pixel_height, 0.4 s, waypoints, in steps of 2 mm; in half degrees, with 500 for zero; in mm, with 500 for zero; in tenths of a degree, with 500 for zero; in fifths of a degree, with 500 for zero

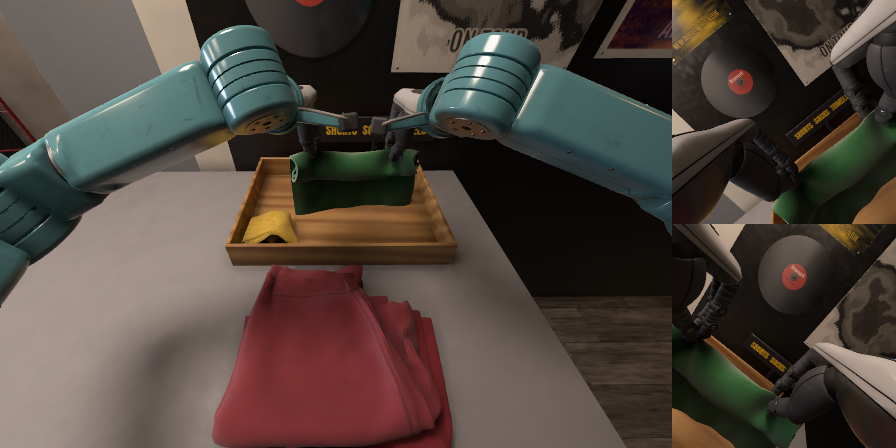R 100 213 426, -10 92 37, 0 -37 93, 2, tips 15 32 125, 22 49 125, 3 49 127. L -41 209 427, 10 92 37, 0 38 -93, 0, tips 15 -34 124, 22 -47 125, 5 -46 125. Base. Head 0 43. Camera 1283, 0 68 73, 100 0 0

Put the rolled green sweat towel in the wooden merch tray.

R410162506504500500498t505538483i496478488m502487492 L340161506504500500500t504468485i496521489m500511494
